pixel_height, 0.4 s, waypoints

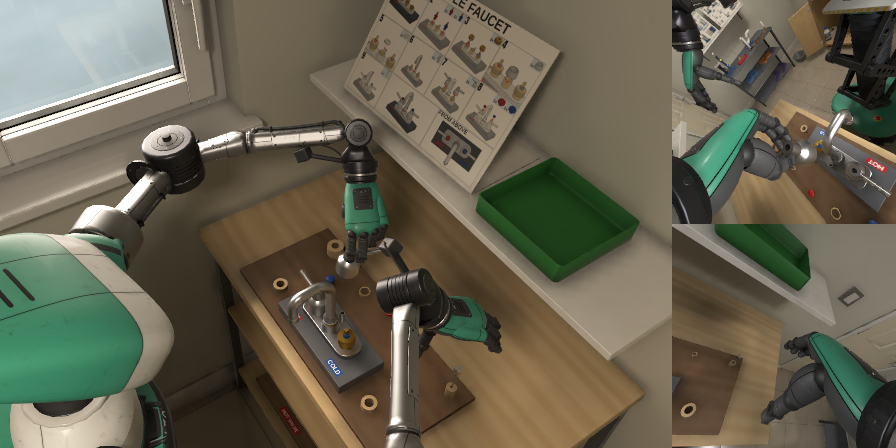R 201 907 598, 0 100 0, 95 0 31, 96, tips 15 -12 123, 21 106 124, 4 106 125, -13 107 122, -28 104 102. L 49 941 824, -1 100 0, -12 0 99, 14, tips 16 -33 123, 24 -64 126, 6 -59 124, -11 -43 56, -22 -42 51. Base. Camera 1237, 1 73 69, 100 -2 0

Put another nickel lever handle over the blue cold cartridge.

R450342327500500500500 L351281251500569501486t502484495i498515495m500504498r500500500l500500500 B500500499
